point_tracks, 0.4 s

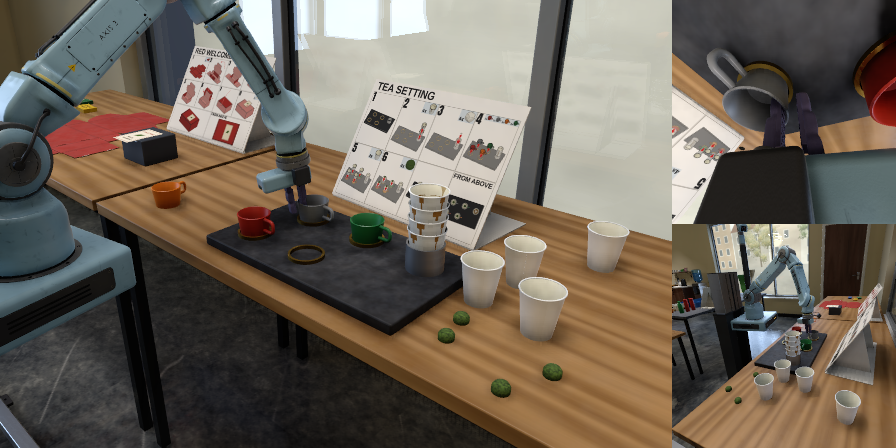R -74 -41 1222, 13 89 45, -88 30 -35, 13. Base. Camera 505, -1 -91 -41
0: (290.4, 149.6, 1.169)
1: (306.7, 201.3, 1.228)
2: (292.4, 205.9, 1.216)
base: (0.000, 0.000, 0.000)

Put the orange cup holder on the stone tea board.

0: (281.0, 134.2, 1.163)
1: (297.6, 186.7, 1.223)
2: (283.3, 191.3, 1.211)
